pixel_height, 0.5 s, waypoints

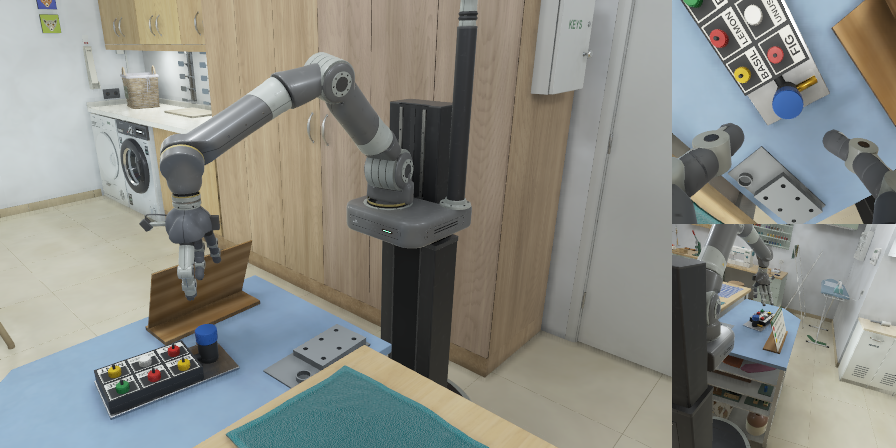R -326 516 1052, -1 100 -1, -5 1 100, 71, tips 0 -48 176, 30 114 166, 0 46 178, -30 113 166. Base. Camera 737, -1 34 94, 100 1 0

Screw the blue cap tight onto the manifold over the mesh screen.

R151281242501500499504t500498500i500510492m500501500r500511492 B500500500
